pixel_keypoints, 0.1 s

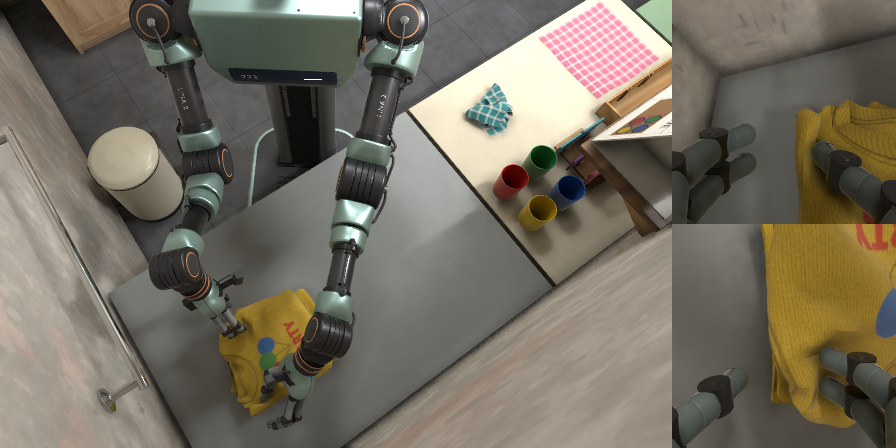R -228 201 1097, 27 51 81, 43 69 -58, 50, tips 0 -34 146, 12 33 147, -12 33 147. L -133 378 1027, -51 74 45, -48 -67 56, 39, tips 0 29 146, 12 -28 147, -12 -27 147. Base. Camera 1197, 1 -33 -94

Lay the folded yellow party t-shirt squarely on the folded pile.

R366595493389611494399652487t500500500i500500500 L463719488430755487441789490t500500499i500499500m500500500
